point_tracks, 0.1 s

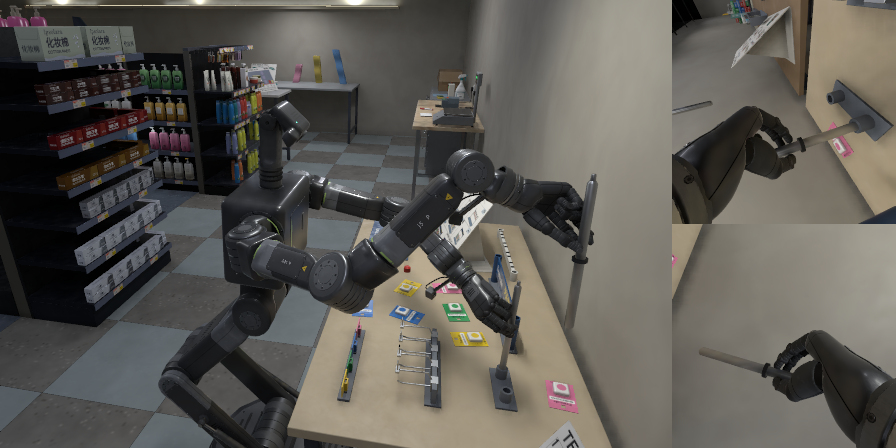R 409 32 771, 58 72 -39, 74 -27 62, 10, tips 15 32 124, 25 57 126, 6 57 125, -10 43 56, -22 41 51. L 419 243 1107, 84 54 5, 19 -39 90, 17, tips 15 -30 124, 24 -61 125, 6 -61 125, -10 -40 66, -21 -39 60. Base. Camera 827, 1 -92 -40
0: (525.5, 192.6, 0.817)
1: (574.6, 244.5, 0.761)
2: (581.9, 239.3, 0.780)
3: (0.015, 0.032, 0.124)
4: (0.025, 0.057, 0.126)
5: (0.006, 0.057, 0.125)
6: (-0.010, 0.043, 0.056)
7: (-0.022, 0.041, 0.051)
10: (467.3, 297.5, 1.101)
11: (507.2, 319.2, 1.123)
12: (509.5, 328.1, 1.091)
13: (0.015, -0.030, 0.124)
14: (0.024, -0.061, 0.125)
15: (0.006, -0.061, 0.125)
16: (-0.010, -0.040, 0.066)
17: (-0.021, -0.039, 0.060)
base: (0.000, 0.000, 0.000)

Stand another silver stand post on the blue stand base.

0: (525.4, 192.3, 0.817)
1: (575.8, 243.4, 0.765)
2: (580.7, 239.9, 0.777)
3: (0.017, 0.048, 0.119)
4: (0.023, 0.049, 0.123)
5: (0.006, 0.050, 0.122)
7: (-0.021, 0.041, 0.051)
10: (467.3, 297.4, 1.101)
11: (507.5, 320.1, 1.120)
12: (509.2, 327.2, 1.094)
13: (0.015, -0.033, 0.124)
14: (0.024, -0.056, 0.125)
15: (0.006, -0.056, 0.125)
16: (-0.010, -0.041, 0.066)
